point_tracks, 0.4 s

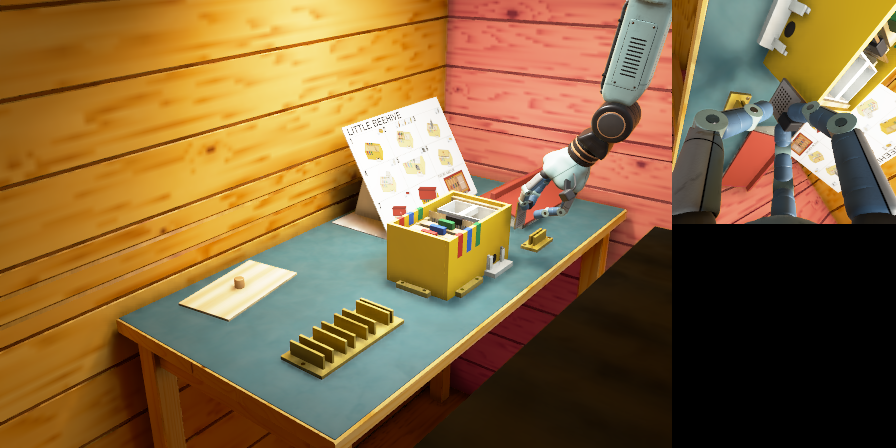R 404 -39 1439, -43 61 67, -62 -73 27, 17, tips 0 -21 146, 12 6 147, -13 6 147. Base. Camera 663, -3 -92 -39
0: (568.5, 165.5, 1.358)
1: (536.9, 210.4, 1.434)
2: (524.5, 197.6, 1.444)
3: (0.000, -0.021, 0.146)
4: (0.012, 0.006, 0.147)
5: (-0.013, 0.006, 0.147)
base: (0.000, 0.000, 0.000)

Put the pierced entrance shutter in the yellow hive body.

0: (548.8, 181.2, 1.322)
1: (515.0, 223.8, 1.400)
2: (507.4, 215.9, 1.406)
4: (0.004, 0.005, 0.143)
5: (-0.005, 0.004, 0.144)
